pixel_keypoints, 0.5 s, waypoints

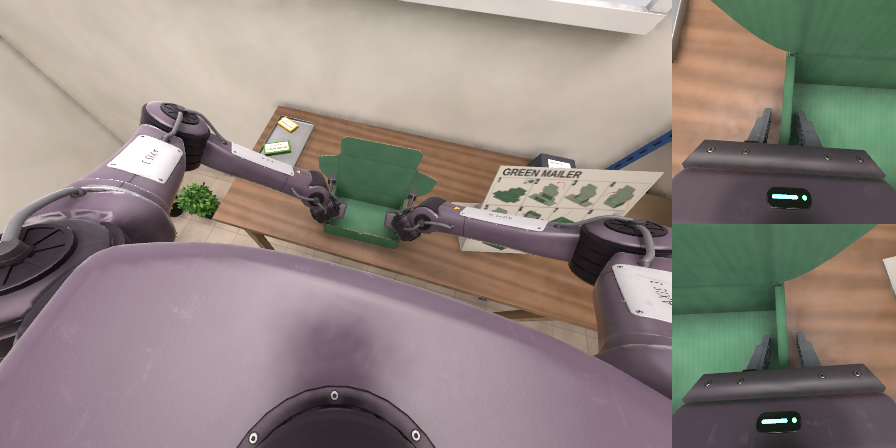R 227 -14 792, 20 -9 98, 97 18 -18, 36. L -18 -67 816, 6 -12 99, 96 26 -2, 36. Base. Camera 1559, 0 -42 -91

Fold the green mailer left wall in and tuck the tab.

R568496493555488493570493498 L490471496503470492488466498 B500500500
